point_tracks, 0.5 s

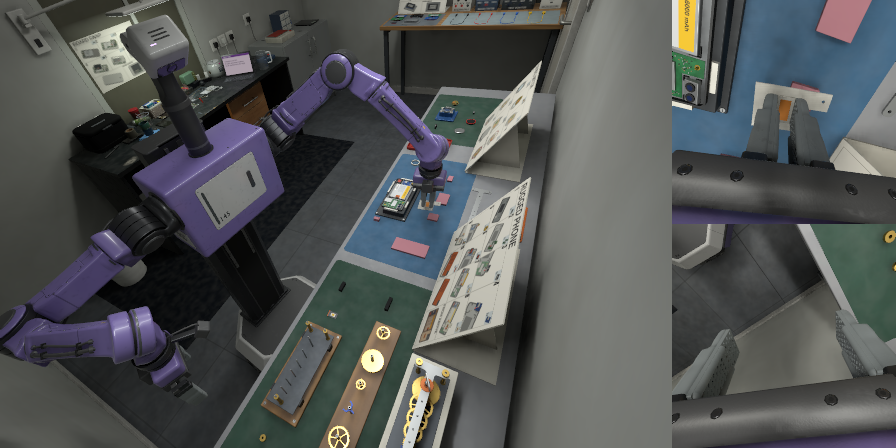R -313 328 671, 14 69 71, 62 50 -61, 94. L 306 -73 1046, 15 69 71, 92 16 -35, 15. Base. Camera 801, -14 -69 -71
0: (158.8, 354.0, 0.586)
1: (180.6, 356.0, 0.706)
2: (198.3, 398.6, 0.637)
10: (429.0, 172.3, 0.962)
11: (432.1, 202.0, 1.040)
12: (421.4, 200.6, 1.053)
base: (0.000, 0.000, 0.000)

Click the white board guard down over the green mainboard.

0: (158.5, 353.8, 0.587)
1: (180.4, 355.9, 0.706)
2: (198.0, 398.4, 0.637)
10: (392.8, 165.9, 1.004)
11: (397.2, 195.1, 1.083)
12: (389.1, 193.3, 1.095)
